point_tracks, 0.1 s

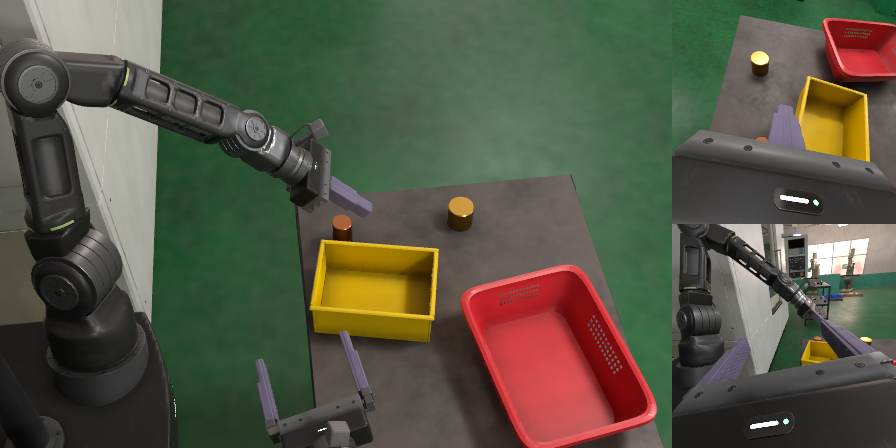R -43 181 1248, -25 -71 66, 95 -32 2, 110. L 46 -28 1582, 74 44 51, -4 78 -62, 0. Camera 1356, -3 -62 -78
0: (324.7, 430.7, 1.169)
1: (258.2, 370.6, 1.247)
2: (348.4, 340.4, 1.250)
10: (309.4, 174.5, 1.520)
11: (361.4, 211.3, 1.575)
12: (361.6, 202.4, 1.588)

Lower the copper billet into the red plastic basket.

0: (324.6, 430.3, 1.169)
1: (258.1, 370.3, 1.247)
2: (348.3, 340.1, 1.250)
10: (290.4, 170.2, 1.547)
11: (340.5, 217.7, 1.587)
12: (343.7, 191.5, 1.624)
